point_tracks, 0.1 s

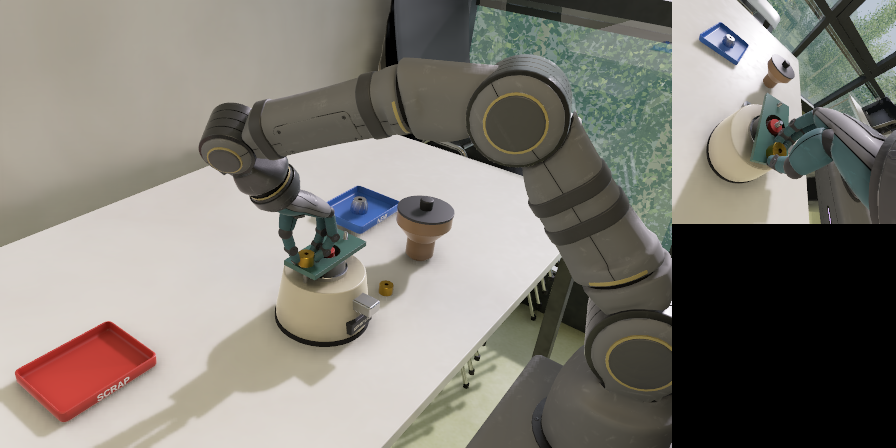R -41 41 847, -6 87 50, 88 -18 43, 15, tips 13 25 104, 19 52 105, 5 53 104. Base. Camera 1334, 6 -86 -50
0: (308.7, 173.6, 0.788)
1: (293.3, 255.6, 0.840)
2: (316.3, 250.4, 0.855)
3: (0.013, 0.025, 0.104)
4: (0.019, 0.052, 0.105)
5: (0.005, 0.053, 0.104)
base: (0.000, 0.000, 0.000)

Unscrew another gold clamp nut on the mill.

0: (308.4, 172.8, 0.788)
1: (301.0, 255.6, 0.840)
2: (308.7, 249.1, 0.855)
3: (0.016, 0.051, 0.092)
4: (0.017, 0.037, 0.099)
5: (0.005, 0.040, 0.099)
